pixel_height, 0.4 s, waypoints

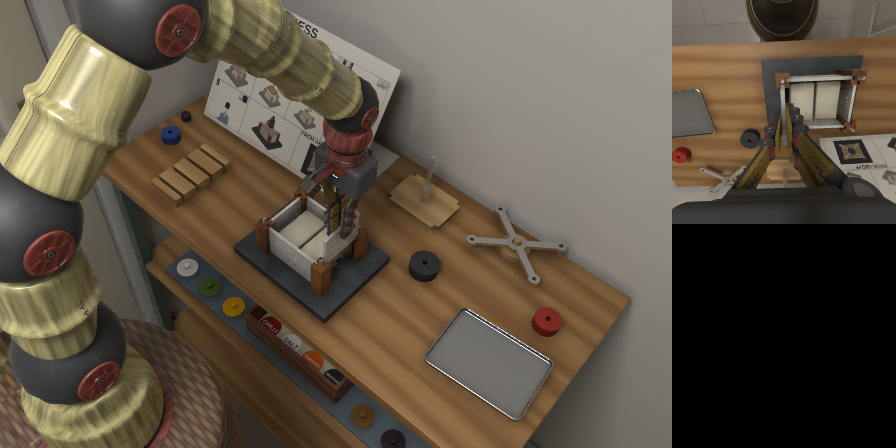R 39 925 735, 0 100 0, -75 0 66, 5. Base. Camera 1081, 2 78 62, 100 -3 0

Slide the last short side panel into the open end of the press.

R341231141500500500495
